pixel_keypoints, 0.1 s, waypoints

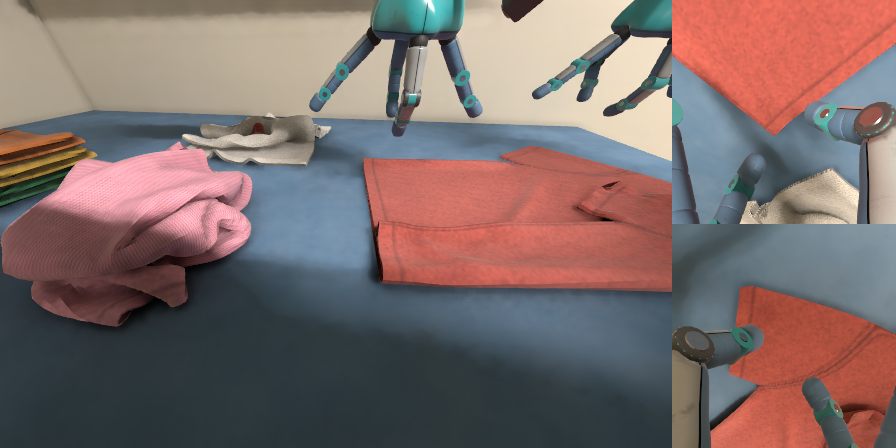R 393 -185 334, 1 68 74, -4 74 -68, 40, tips 0 -27 123, 96 0 109, 0 27 123, -93 0 112. L 73 -132 272, 0 68 73, -4 73 -68, 40, tips 0 26 123, 91 0 113, 0 -27 123, -96 0 108. Base. Head 9 37. Camera 149, 0 -80 -61

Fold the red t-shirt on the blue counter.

R840149535742308511764325542t500509496i499500501m500488496r498500498 L580135544557352552553330514t500492497i504500497m500512496r503500502 B499500500 E500498
